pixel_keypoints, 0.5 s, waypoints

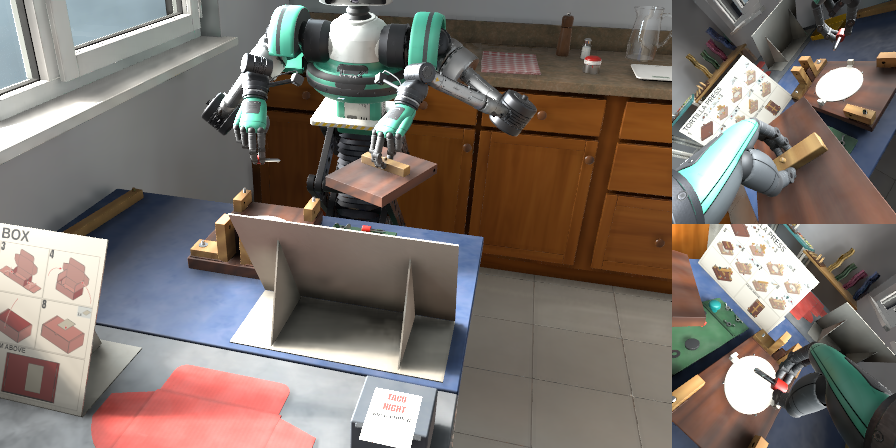R -186 -165 1558, -1 89 46, -6 46 -89, 14, tips 15 33 124, 24 62 125, 6 62 125, -10 43 56, -22 42 51. L 120 -154 1550, 0 89 46, 65 -35 68, 20, tips 15 -30 124, 24 -65 126, 6 -65 125, -11 -42 56, -22 -42 51. Base. Camera 1542, 0 -89 -46

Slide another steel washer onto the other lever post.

R420326501423395497422400505t501516495i499493498m499492496r500500500l500500500 L549331500551400497544405503t504469486i497520492m499514494r500500500l501501500 B426532650
